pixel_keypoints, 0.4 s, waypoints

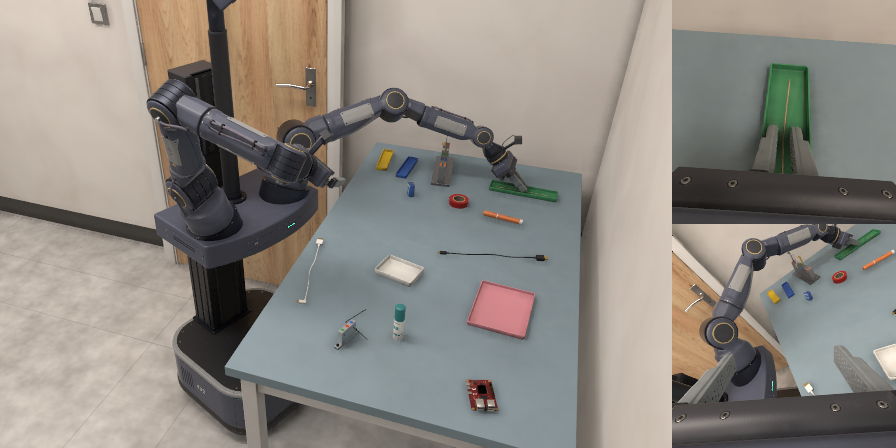R -32 -144 1552, 33 -5 94, 74 64 -22, 110. L 628 -125 2068, 66 73 16, -37 50 -78, 14. Base. Camera 1032, 1 -84 -54

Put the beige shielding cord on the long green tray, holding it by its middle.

R468411500468390500505438500 L663391493684436491685428495
